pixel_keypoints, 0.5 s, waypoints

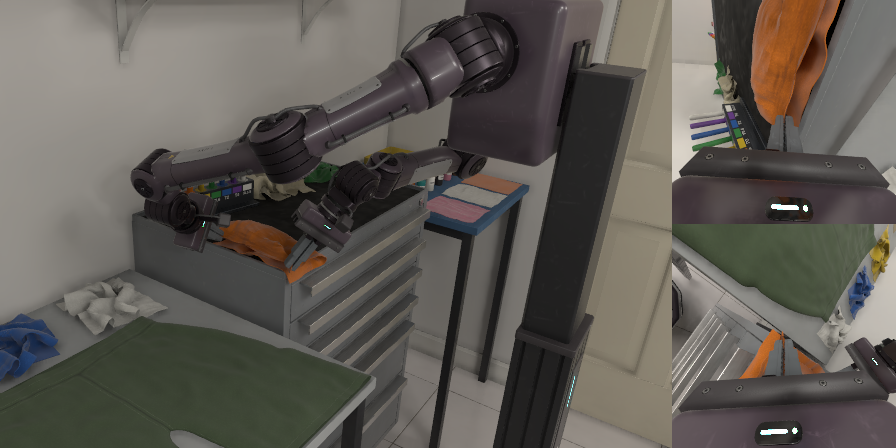R -87 77 1231, -62 76 19, -75 -50 -43, 3. L -260 23 1336, 26 27 93, -26 94 -20, 2. Base. Camera 1545, 7 -92 -39

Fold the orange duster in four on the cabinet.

R491487500458558499451552502 L354490500379518500382509499 B500500500
